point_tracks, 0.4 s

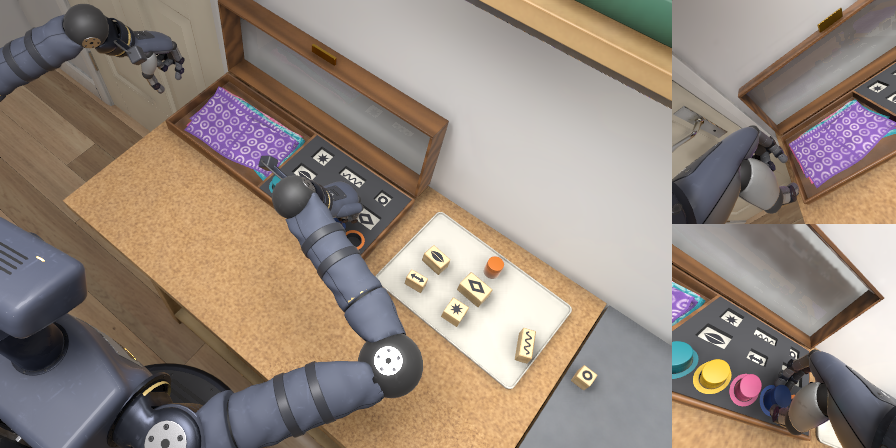R -3 -12 1186, -2 51 86, 76 -55 34, 24, tips 15 26 124, 25 64 125, 6 66 125, -10 42 56, -22 41 51. L -345 -296 1224, 5 55 83, -64 66 -40, 19, tips 15 -23 124, 15 -70 126, 6 -43 74, -10 -41 66, -21 -39 60. Base. Camera 1081, 2 -51 -86
0: (334.7, 183.2, 1.083)
1: (325.0, 223.0, 1.179)
2: (341.6, 211.1, 1.194)
3: (0.015, 0.026, 0.124)
4: (0.025, 0.064, 0.125)
5: (0.006, 0.066, 0.125)
6: (-0.010, 0.042, 0.056)
7: (-0.022, 0.041, 0.051)
10: (150.2, 32.0, 1.124)
11: (161.0, 84.9, 1.216)
12: (175.1, 74.3, 1.232)
13: (0.015, -0.023, 0.124)
14: (0.015, -0.070, 0.126)
15: (0.006, -0.043, 0.074)
16: (-0.010, -0.041, 0.066)
17: (-0.021, -0.039, 0.060)
base: (0.000, 0.000, 0.000)

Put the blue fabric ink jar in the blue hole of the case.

0: (334.6, 185.8, 1.090)
1: (327.7, 223.2, 1.189)
2: (338.8, 215.3, 1.199)
3: (0.017, 0.044, 0.119)
4: (0.022, 0.054, 0.122)
5: (0.006, 0.058, 0.122)
6: (-0.011, 0.042, 0.057)
7: (-0.021, 0.040, 0.052)
10: (150.2, 32.0, 1.124)
11: (161.0, 84.8, 1.216)
12: (174.9, 74.4, 1.232)
13: (0.015, -0.024, 0.124)
17: (-0.021, -0.039, 0.059)
